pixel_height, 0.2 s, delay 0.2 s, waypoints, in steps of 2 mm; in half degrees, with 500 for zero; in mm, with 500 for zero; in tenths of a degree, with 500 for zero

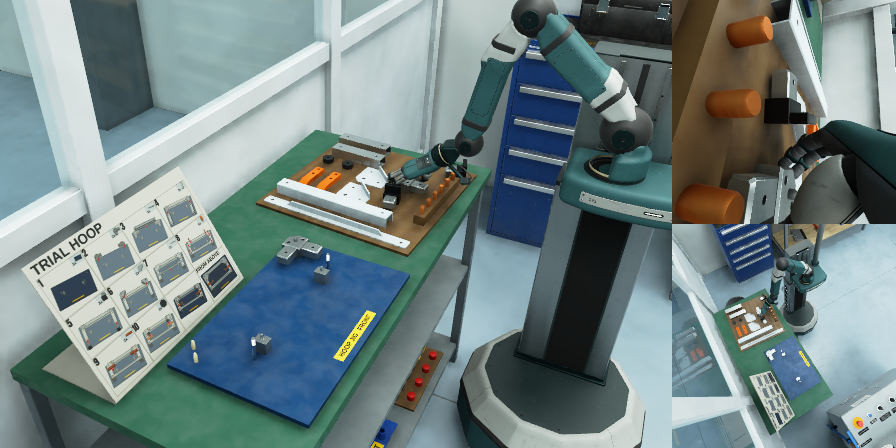R 213 895 1574, -15 78 61, -97 0 -24, 66, tips 15 6 124, 21 87 125, 4 87 125. Base. Camera 1746, 0 55 83, 100 -1 0

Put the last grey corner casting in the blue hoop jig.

R407181425500501499501m500501500 B500500500
